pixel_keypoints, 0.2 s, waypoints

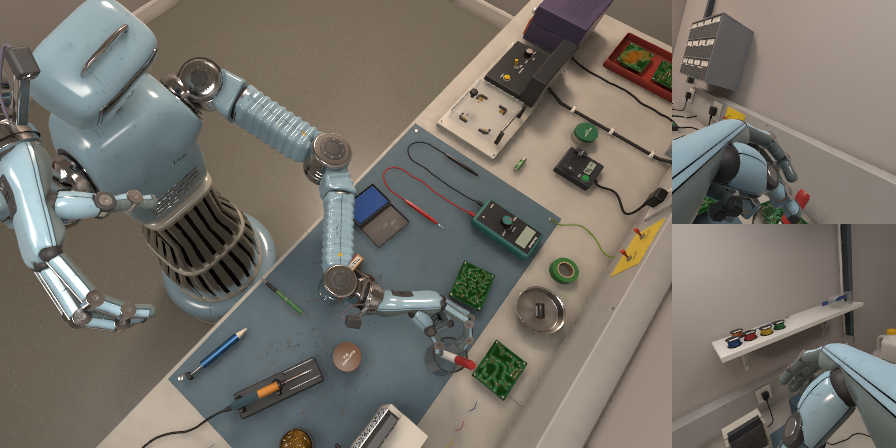R -220 35 468, 74 17 65, 12 92 -37, 108, tips 16 23 126, 25 155 127, 7 155 127, -11 156 122, -28 156 103. L 217 235 797, 36 92 14, -93 35 6, 26, tips 17 -69 126, 26 -111 127, 6 -111 127, -9 -63 72, -20 -61 63. Camera 968, 0 -42 -91

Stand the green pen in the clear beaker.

R175520502310467501303627501 L574572447576657481598656465t500500500i499502500m500502500r500500500l501500500
